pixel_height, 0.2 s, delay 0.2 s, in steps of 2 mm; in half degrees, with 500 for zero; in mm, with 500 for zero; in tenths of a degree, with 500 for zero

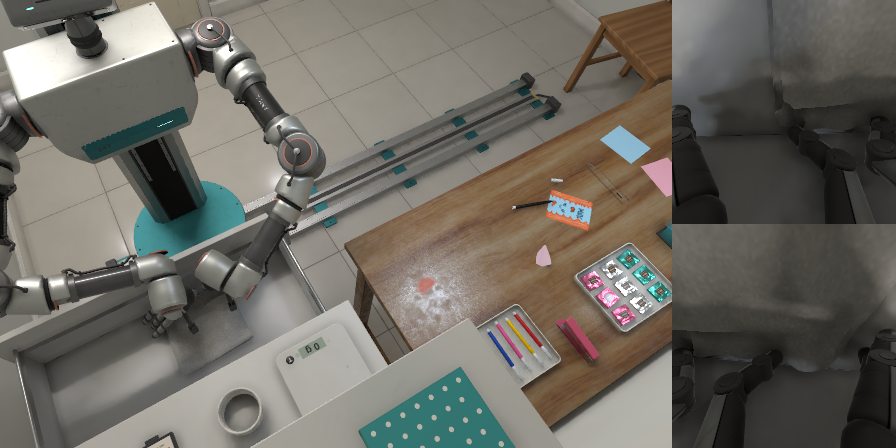R -414 1238 436, -16 96 24, -76 4 -65, 82, tips 0 -10 145, 23 100 132, 0 89 139, -23 99 132. L -309 1231 502, -14 96 25, -92 -3 -40, 95, tips 0 13 145, 23 -100 132, 0 -100 131, -23 -100 132. Base. Camera 1857, 1 87 49, 100 -1 0

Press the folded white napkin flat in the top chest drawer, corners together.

R182305308500500500501t500499501i500502498m500500500r500500501 L222282310500500500501t500500500i500500500m500501500r500500500
